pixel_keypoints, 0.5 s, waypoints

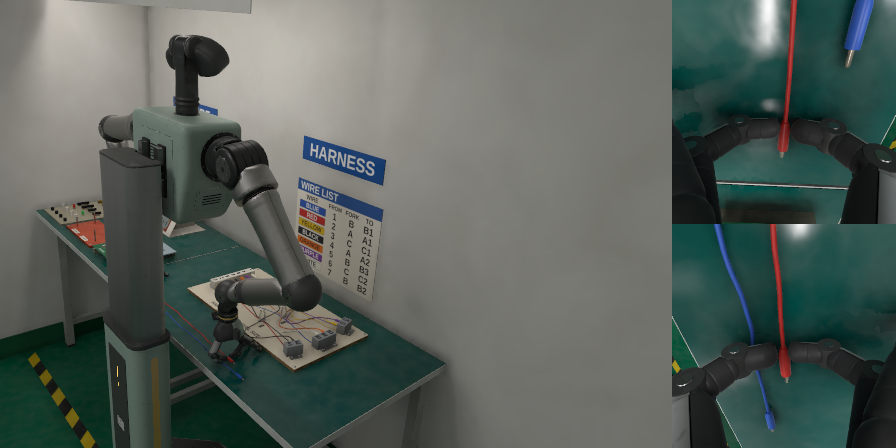R -333 420 1630, -7 94 35, 73 -19 65, 7, tips 0 -14 126, 23 101 131, 0 11 128, -23 101 131. L -765 222 2059, -8 93 35, -73 18 -66, 7, tips 0 14 126, 23 -100 131, 0 -11 128, -23 -101 130. Base. Camera 977, 9 -94 -34

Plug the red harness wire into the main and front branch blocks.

R392651501390702503395700499t500510498i500489509m500486495r500491508 L303541500303584502307582498t500489497i500510508m500515494r500509507 B500500500
